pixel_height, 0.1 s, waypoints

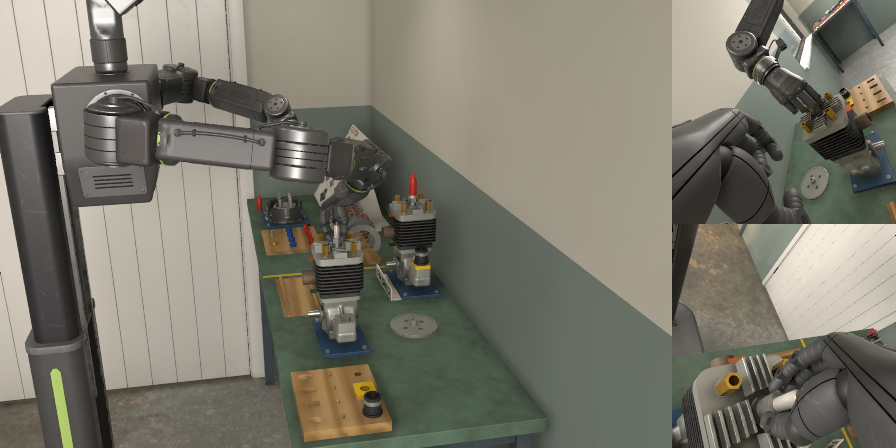R -9 538 1417, 4 100 -5, -72 7 69, 16, tips 13 23 104, 20 51 105, 5 53 105, -8 34 54, -18 33 49. L -83 462 1633, 17 95 -26, -51 31 80, 18, tips 14 -18 90, 14 -60 91, 5 -36 62, -8 -34 55, -18 -32 50. Base. Camera 776, -1 34 94, 100 2 0

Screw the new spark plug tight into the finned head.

R335236237500581500484t502517494i498493498m500490496r500500498l501500498 L304177313500500501501t500500500i500501500m500500500r500500500l501500500 B500500500
